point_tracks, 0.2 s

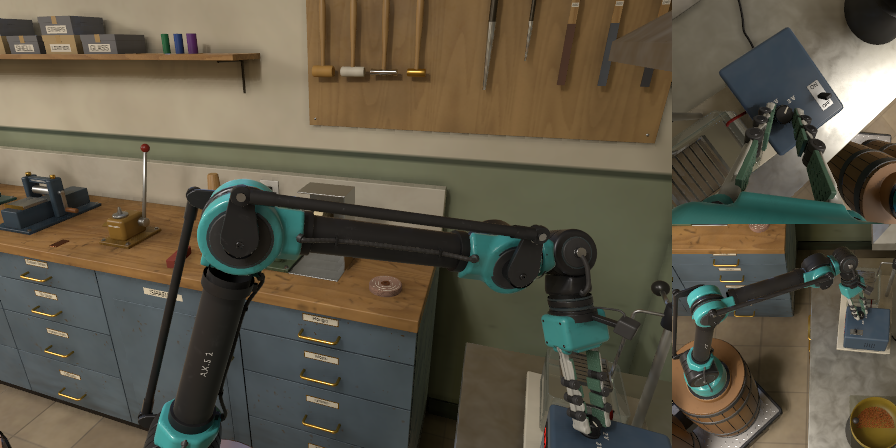R 395 297 677, 15 99 -4, -94 13 -30, 27. Camera 693, -1 -92 -38
0: (575.6, 337.0, 0.682)
1: (600.6, 410.2, 0.684)
2: (577.6, 418.2, 0.670)

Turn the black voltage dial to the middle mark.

0: (572.8, 338.2, 0.680)
1: (593.4, 412.2, 0.681)
2: (584.8, 416.7, 0.673)
